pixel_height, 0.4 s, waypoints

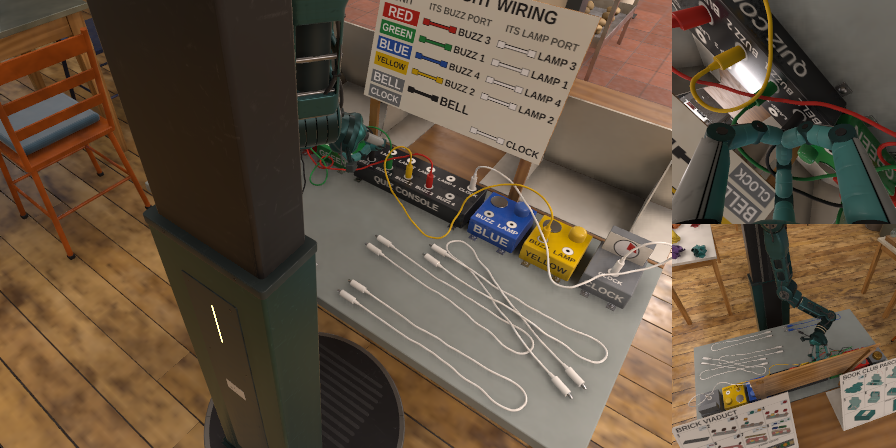R 90 702 968, 59 68 43, -77 33 54, 0, tips 0 -9 137, 5 3 134, -8 5 138. Base. Camera 781, 0 70 71, 100 -1 0

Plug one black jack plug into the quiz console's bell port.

R371146082500500500500t500500496i501501497m504497492 B500500500
